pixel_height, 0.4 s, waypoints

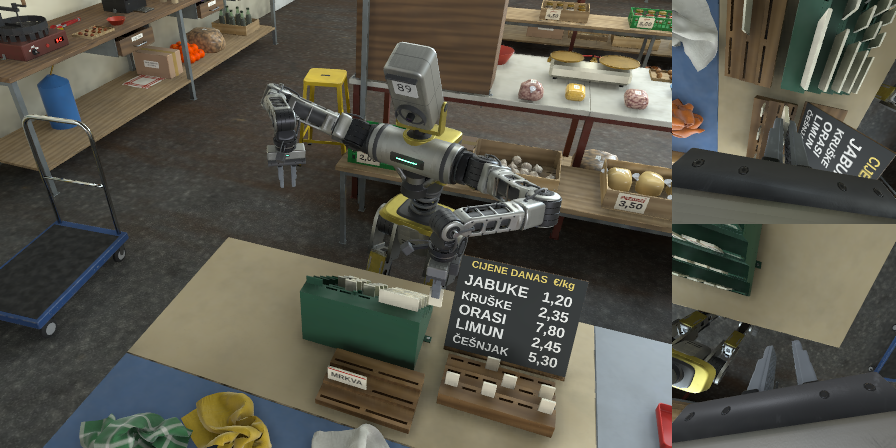R -151 861 1394, -1 100 0, -99 -1 -15, 24. L 250 928 979, 0 100 0, 35 0 94, 5. Base. Camera 1235, 0 59 81, 100 0 0

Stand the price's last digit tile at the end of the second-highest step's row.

R287181374 L387270307500500500495 B500500500
